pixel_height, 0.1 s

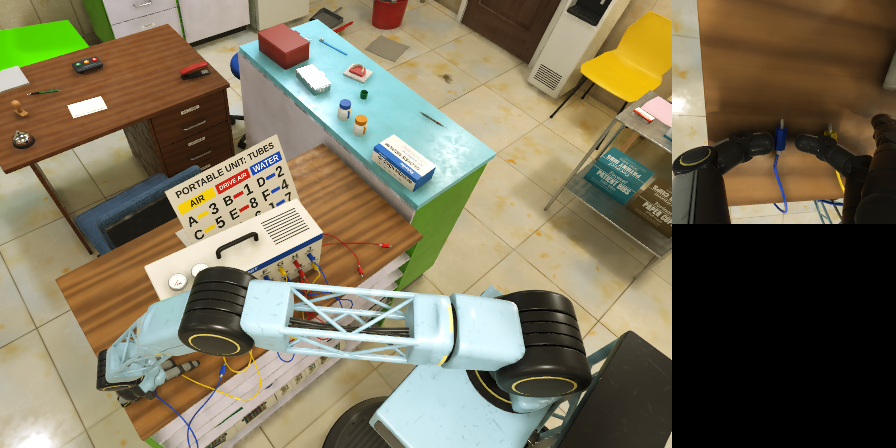R -391 1300 361, 2 99 17, 74 -13 66, 24, tips 0 -24 154, 30 115 164, 0 23 160, -30 116 164. Base. Camera 1303, 8 80 59, 100 -9 0

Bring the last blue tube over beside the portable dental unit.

R154383001500500500508t500491505i500508494m500499500r500509492 B500500500
